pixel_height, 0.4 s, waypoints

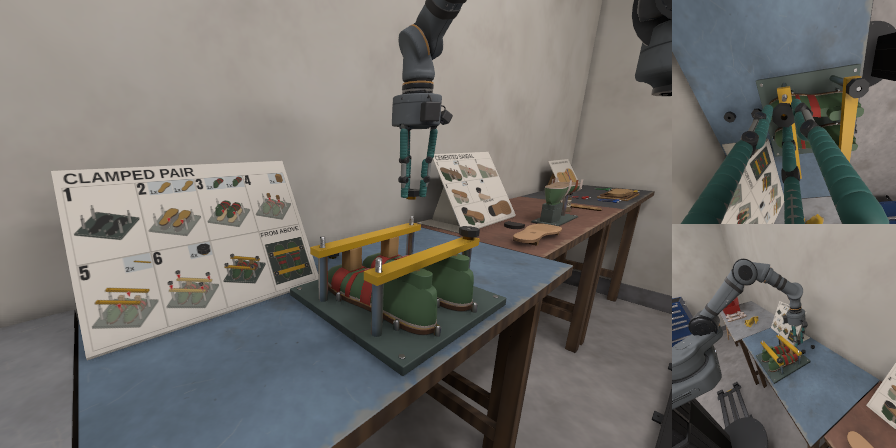R 170 107 700, 0 100 0, 95 0 -30, 34. Base. Camera 311, 0 26 97, 100 0 0

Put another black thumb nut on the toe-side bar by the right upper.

R411203172500500500491 B500500500
